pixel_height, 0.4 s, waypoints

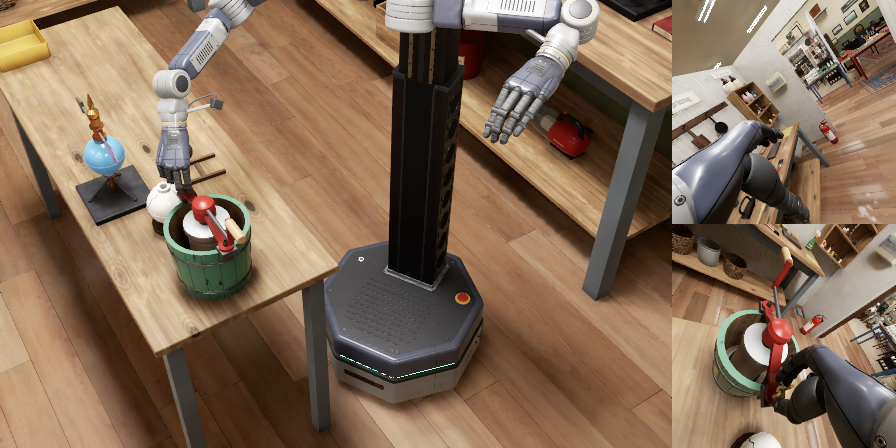R -390 1385 1537, 0 100 1, 2 1 -100, 19, tips 14 30 124, 23 63 125, 7 65 125, -10 40 66, -22 39 59. L 274 967 1198, -30 88 -36, 56 47 69, 96, tips 15 12 123, 21 -106 124, 4 -106 125, -13 -107 122, -28 -104 102. Base. Camera 1606, -2 71 71, 100 2 0

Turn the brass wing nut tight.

R185183222499579500498t502501500m500498500r500500500l500500500 L504129639500500500500 B500500500
